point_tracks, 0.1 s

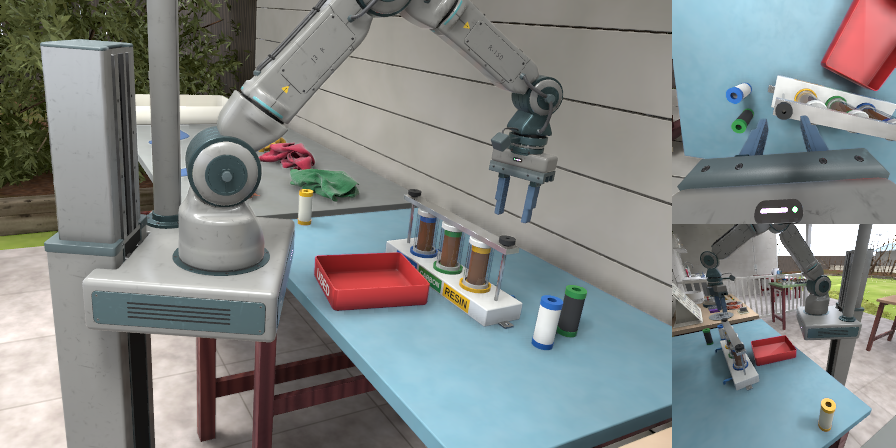R 342 -23 1107, -9 94 34, -70 -30 65, 46. Base. Camera 557, 7 -94 -34
0: (524.4, 150.2, 1.066)
1: (527.8, 216.0, 1.085)
2: (496.8, 206.2, 1.128)
base: (0.000, 0.000, 0.000)

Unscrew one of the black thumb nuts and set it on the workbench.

0: (522.1, 162.1, 1.072)
1: (525.4, 227.4, 1.091)
2: (495.1, 217.0, 1.135)
